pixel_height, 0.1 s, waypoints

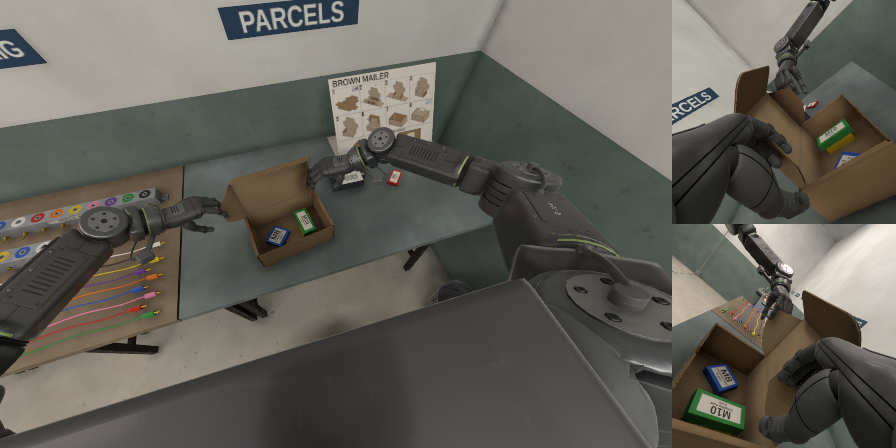R -39 494 420, -42 91 -6, -89 -43 -14, 41, tips 13 13 104, 18 65 105, 4 68 106, -11 66 102, -23 68 92. L -309 496 308, 34 91 26, -72 42 -55, 39, tips 13 -13 105, 20 -68 105, 2 -62 105, -11 -66 102, -23 -68 92. Base. Head -16 58. Camera 662, 0 85 52, 100 0 0

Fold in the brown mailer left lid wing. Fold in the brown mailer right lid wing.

R321187168500500500501t500499500i500499500m500502500r500500500l500500500 L216221166500501500502t500500499i496506500m504489500r500500500l500500500 B500500500 E501500
